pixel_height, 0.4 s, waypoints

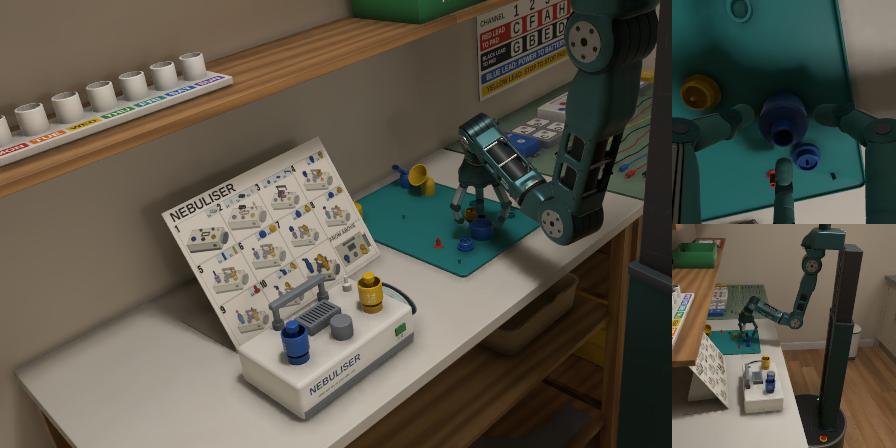R 228 776 1422, 0 100 0, -14 0 -99, 63, tips 0 -40 152, 34 20 152, -34 20 152. Base. Camera 827, -6 47 88, 99 13 0

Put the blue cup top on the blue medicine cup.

R480224031500500500491t500504500i496498500m504498500 B500500501
